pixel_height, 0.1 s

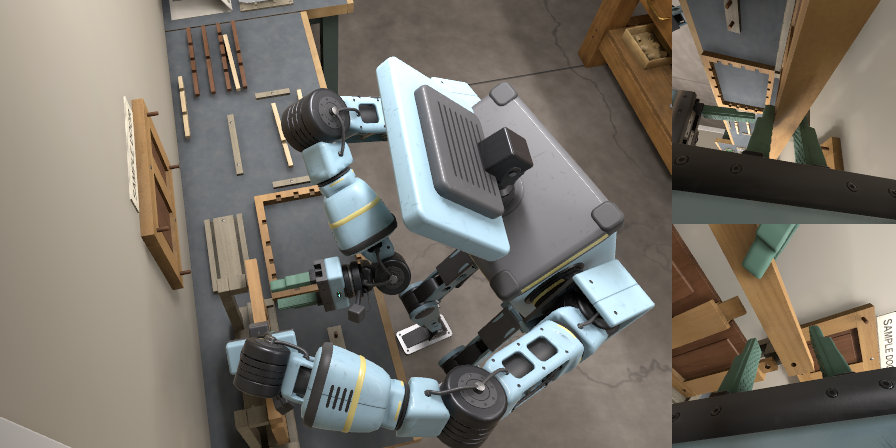R -101 1061 436, -98 11 -17, -14 -98 14, 56. L -129 1058 349, -11 87 49, -98 -1 -20, 22. Base. Camera 1374, 0 87 48, 100 0 0

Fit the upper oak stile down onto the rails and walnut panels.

R281290321478510476500 L262339317500500500478 B500500500
